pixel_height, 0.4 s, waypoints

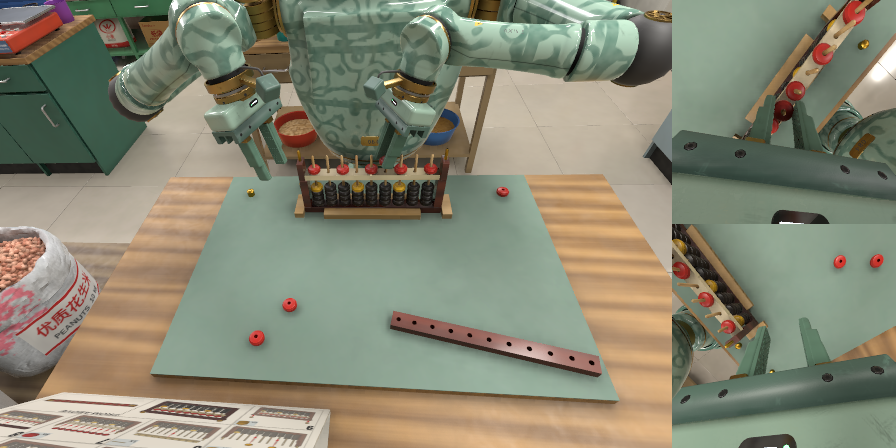R -134 357 479, 22 97 -11, -46 0 -89, 36. L 61 414 555, -32 94 -12, -35 0 94, 22. Base. Camera 563, -6 73 69, 100 8 0

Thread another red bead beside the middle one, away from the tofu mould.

R270164207 L384161139500500500520 B500500500
